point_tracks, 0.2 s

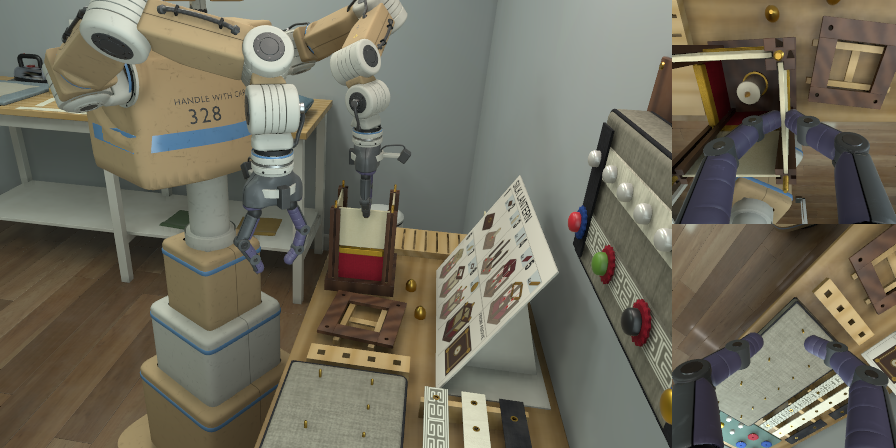R -96 55 838, -4 90 44, 83 -21 51, 36, tips 0 -26 146, 0 26 146. L 65 -31 1147, 2 89 46, -14 46 -88, 0, tips 0 7 145, 0 -8 146. Base. Camera 668, 3 -90 -43
0: (272.0, 186.9, 0.785)
1: (256.7, 263.4, 0.824)
2: (288.9, 254.5, 0.852)
3: (0.000, -0.026, 0.146)
4: (0.000, 0.026, 0.146)
10: (366.3, 154.8, 1.092)
11: (365.2, 210.6, 1.138)
12: (366.1, 206.5, 1.156)
13: (0.000, 0.007, 0.145)
14: (0.000, -0.008, 0.146)
base: (0.000, 0.000, 0.000)

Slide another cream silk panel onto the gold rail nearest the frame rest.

0: (271.8, 186.7, 0.786)
1: (256.5, 263.3, 0.824)
2: (288.7, 254.4, 0.852)
3: (0.000, -0.027, 0.146)
10: (366.0, 156.6, 1.095)
11: (365.1, 212.2, 1.140)
12: (366.0, 208.2, 1.158)
13: (0.000, 0.008, 0.145)
14: (0.000, -0.009, 0.146)
